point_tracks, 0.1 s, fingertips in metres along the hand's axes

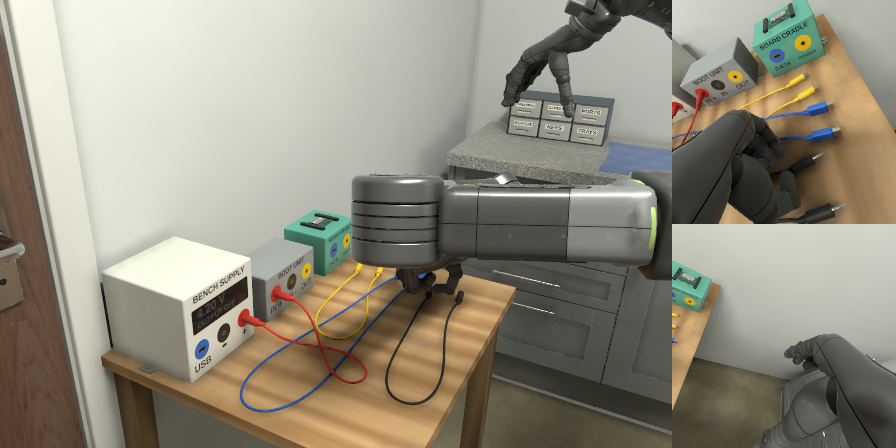R 349 -206 1001, -1 92 39, -66 -30 69, 96, tips 15 -12 123, 21 106 124, 4 106 125, -13 107 122, -28 104 102. L 153 118 976, 2 86 51, 97 11 -23, 8, tips 18 -31 106, 18 -63 108, 6 -43 74, -10 -40 66, -22 -39 60. Base. Camera 501, 1 -92 -39
0: (546.9, 31.3, 0.955)
1: (567.7, 109.5, 0.961)
2: (507.4, 99.0, 1.042)
3 thumb: (0.015, -0.012, 0.123)
4 index: (0.021, 0.106, 0.124)
5 middle: (0.004, 0.106, 0.125)
6 ring: (-0.013, 0.107, 0.122)
7 little: (-0.028, 0.104, 0.102)
10: (430.1, 232.4, 0.915)
11: (434.1, 293.9, 0.973)
12: (417.6, 291.7, 0.980)
13 thumb: (0.018, -0.031, 0.106)
14 index: (0.018, -0.063, 0.108)
15 middle: (0.006, -0.043, 0.074)
16 ring: (-0.010, -0.040, 0.066)
17 little: (-0.022, -0.039, 0.060)
base: (0.000, 0.000, 0.000)

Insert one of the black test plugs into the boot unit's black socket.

0: (546.7, 31.3, 0.955)
1: (567.6, 109.4, 0.961)
2: (507.3, 99.0, 1.042)
10: (428.9, 239.9, 0.920)
11: (432.2, 300.6, 0.979)
12: (417.1, 298.4, 0.985)
13 thumb: (0.018, -0.034, 0.106)
14 index: (0.019, -0.060, 0.108)
16 ring: (-0.010, -0.041, 0.066)
17 little: (-0.021, -0.039, 0.060)
